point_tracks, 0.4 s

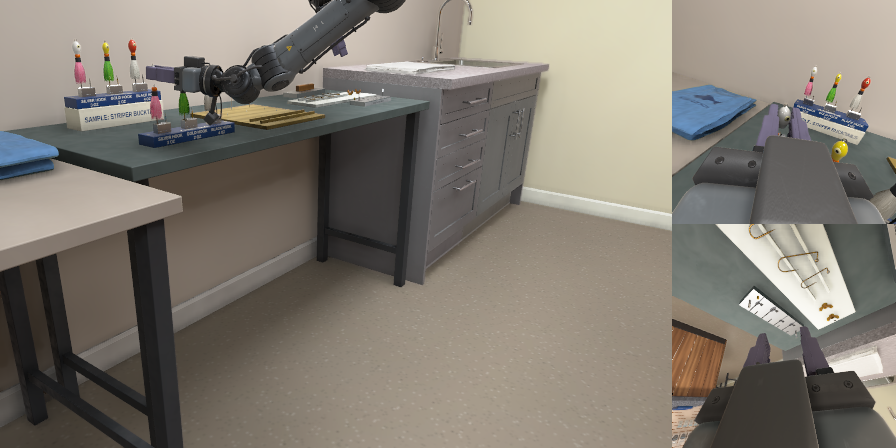R 15 -627 1956, 34 80 49, -44 -33 84, 45. L -406 -340 1206, -96 -18 19, 24 -33 91, 18. Base. Camera 1099, 3 -94 -35
0: (327.7, 18.4, 1.897)
1: (343.1, 51.5, 1.928)
2: (335.1, 50.5, 1.983)
10: (203.2, 78.8, 1.183)
11: (158.8, 71.1, 1.223)
12: (149.5, 72.4, 1.188)
base: (0.000, 0.000, 0.000)

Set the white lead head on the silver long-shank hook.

10: (203.0, 82.2, 1.186)
11: (156.7, 74.1, 1.218)
12: (151.7, 74.8, 1.199)
